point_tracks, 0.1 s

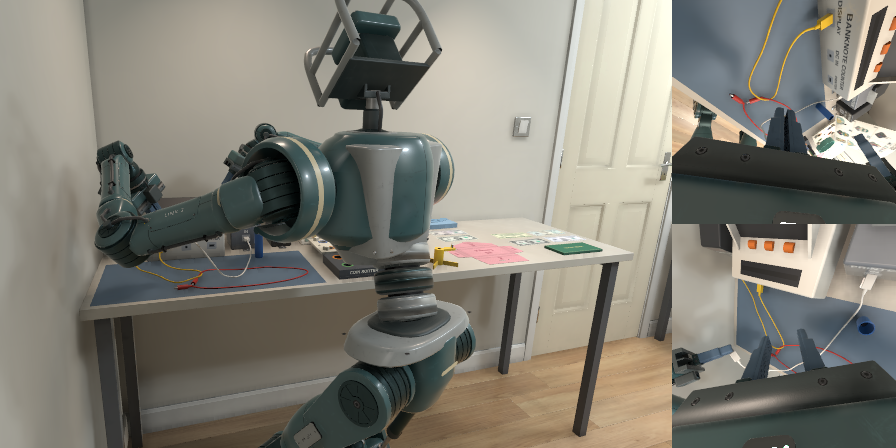R -317 -87 1332, -54 84 9, 59 30 75, 37. L -449 -2 1175, 30 74 61, 26 -68 69, 3. Base. Camera 460, 3 -97 -24
0: (248.4, 158.8, 1.321)
1: (219.7, 190.2, 1.310)
2: (234.5, 196.9, 1.353)
10: (135.7, 185.9, 1.102)
11: (164.2, 219.2, 1.183)
12: (159.5, 225.3, 1.167)
base: (0.000, 0.000, 0.000)

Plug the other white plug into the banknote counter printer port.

0: (243.0, 157.6, 1.279)
1: (209.2, 185.4, 1.244)
2: (221.6, 195.1, 1.291)
10: (139.7, 174.6, 1.104)
11: (171.9, 204.0, 1.192)
12: (167.5, 209.9, 1.181)
